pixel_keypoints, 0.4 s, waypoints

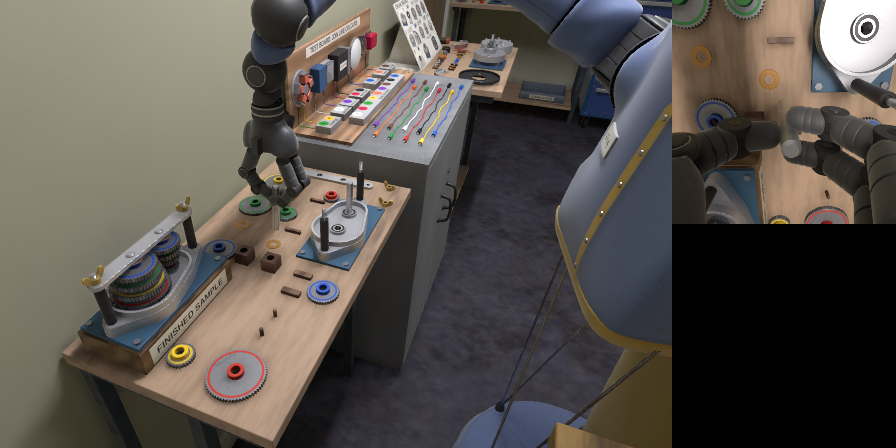R -126 -52 956, -2 81 59, 89 28 -36, 1, tips 0 -13 158, 15 11 160, -15 10 160. Base. Camera 656, 0 -81 -58

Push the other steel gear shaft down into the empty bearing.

R482370525480447522486450524t500503498i500497499m500498499 B500500500
